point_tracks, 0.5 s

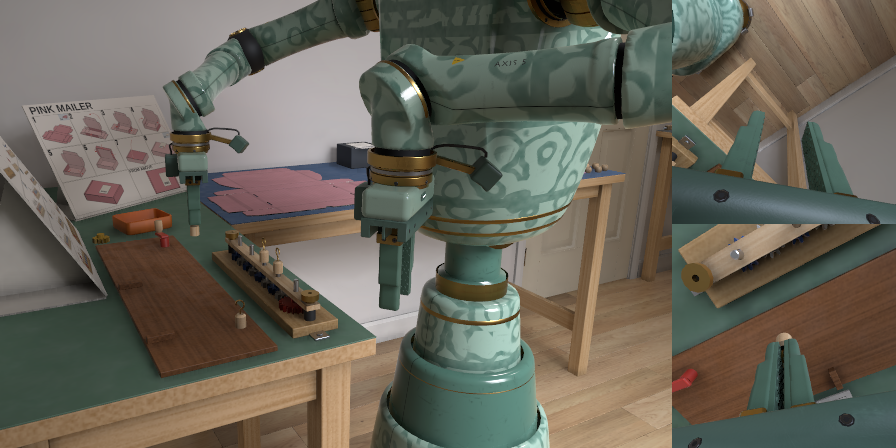R -253 -12 1093, -2 96 28, 26 27 -93, 3. L 64 71 658, -2 96 28, -36 26 -89, 35. Base. Camera 403, 1 -96 -28
0: (190.4, 149.4, 1.060)
1: (193.2, 214.4, 1.104)
2: (193.8, 217.8, 1.082)
10: (399.8, 180.1, 0.624)
11: (387.3, 298.6, 0.633)
12: (401.5, 280.6, 0.683)
base: (0.000, 0.000, 0.000)

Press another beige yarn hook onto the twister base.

0: (204.0, 148.4, 1.054)
1: (208.6, 214.0, 1.097)
2: (205.2, 217.0, 1.078)
10: (399.9, 180.1, 0.624)
11: (387.4, 298.6, 0.633)
12: (401.5, 280.5, 0.682)
